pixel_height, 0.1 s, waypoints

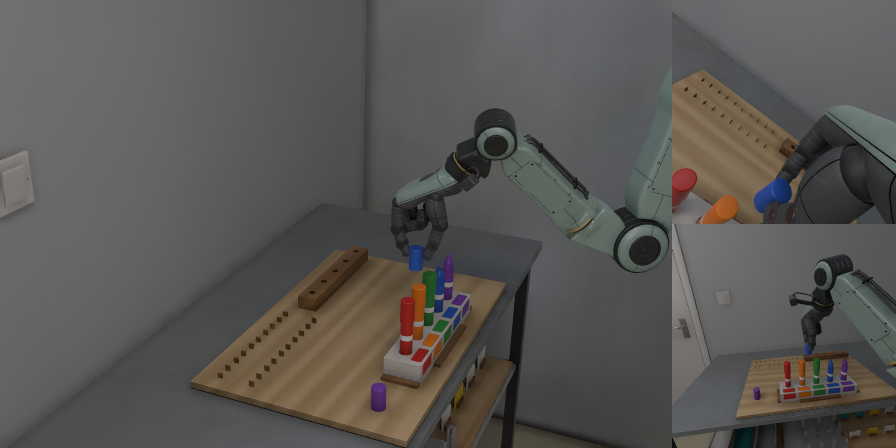R 150 683 1489, -1 100 0, -91 0 42, 10, tips 19 35 149, 21 74 150, 8 54 76, -14 51 68. Base. Camera 899, 0 39 92, 100 0 0

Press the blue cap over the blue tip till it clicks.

R430234226501500499490t501513497i502488497m500499500r500500500 B500500500
